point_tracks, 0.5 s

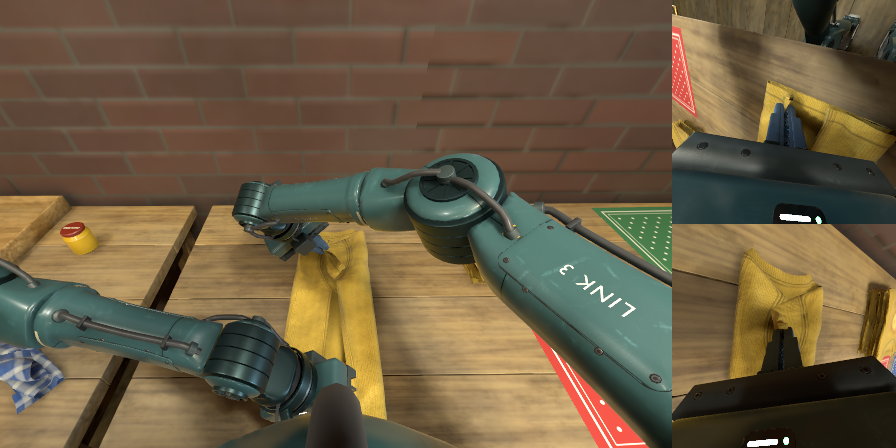R -32 48 641, 44 37 82, 76 -63 -13, 4. L 18 269 425, 54 63 55, -84 41 36, 3. Base. Head 0 42. Camera 1342, 0 -74 -67
0: (287.5, 225.3, 0.542)
1: (315.5, 249.1, 0.642)
2: (323.9, 242.2, 0.639)
10: (295.7, 385.7, 0.358)
11: (341.1, 415.5, 0.429)
12: (355.3, 412.6, 0.421)
base: (0.000, 0.000, 0.000)
head: (0.001, 0.733)

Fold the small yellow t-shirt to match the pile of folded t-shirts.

0: (286.0, 238.8, 0.557)
1: (315.0, 257.1, 0.658)
2: (321.6, 250.6, 0.656)
10: (291.8, 389.8, 0.367)
11: (340.8, 417.5, 0.436)
12: (352.8, 414.8, 0.428)
head: (0.001, 0.736)
